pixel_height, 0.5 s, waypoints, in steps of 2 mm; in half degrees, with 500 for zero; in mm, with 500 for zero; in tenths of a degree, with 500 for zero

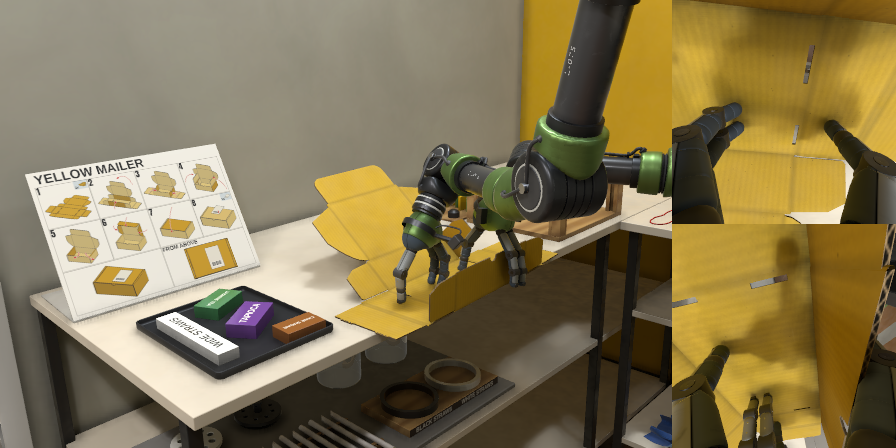R 289 487 1280, -9 99 -12, 62 -4 -79, 125, tips 0 -71 145, 12 71 146, -12 71 146. L 140 487 1214, -5 100 7, -71 1 -71, 90, tips 0 54 145, 12 -53 146, -12 -52 147. Base. Camera 1306, -1 28 96, 100 5 0

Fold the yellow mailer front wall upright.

R490277403499500499497t500500501i500498500m500497501 L419293402501501500499t500498502i500498502m500500500 B500500500
